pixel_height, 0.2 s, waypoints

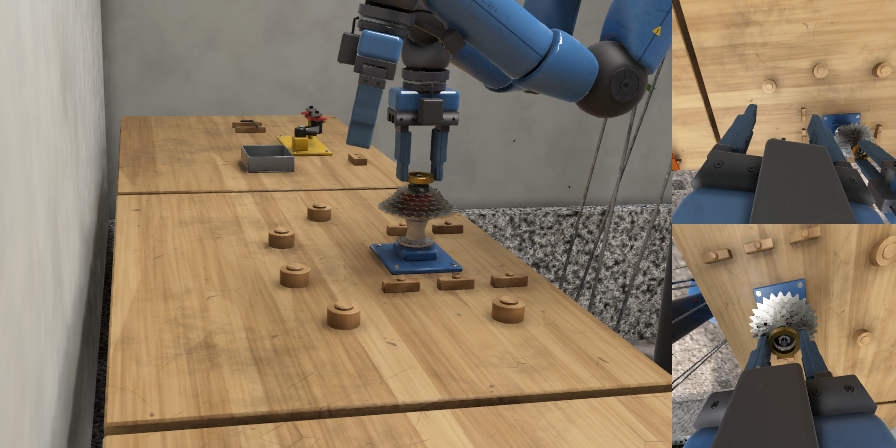R 134 292 1319, 0 100 0, -98 0 -21, 43. L 36 197 1105, -18 98 -4, 4 4 100, 75. Base. Camera 430, 1 27 96, 100 -3 0

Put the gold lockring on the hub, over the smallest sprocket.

R418173136500500500488 L359131234
